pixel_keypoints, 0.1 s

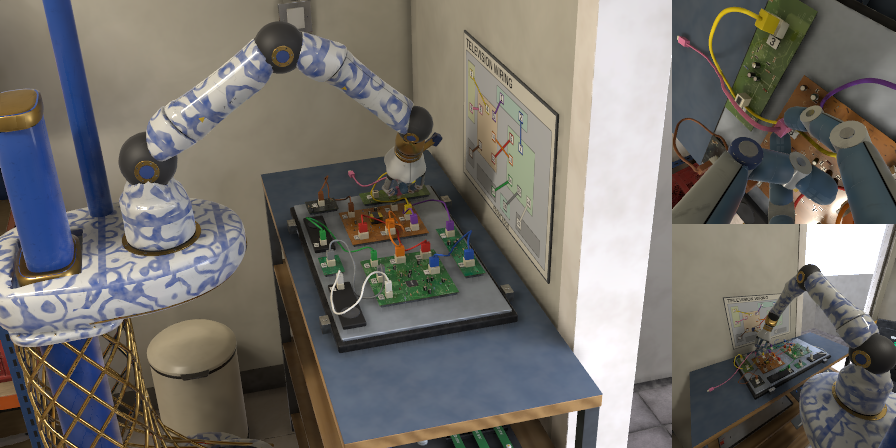R 142 -81 2101, -7 47 88, 18 87 -46, 18, tips 0 28 102, 12 2 148, -11 3 148. Base. Camera 1053, -6 -87 -49

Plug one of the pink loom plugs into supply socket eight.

R569409503561444501564458504t500500500i487499495m513497494 B500500500
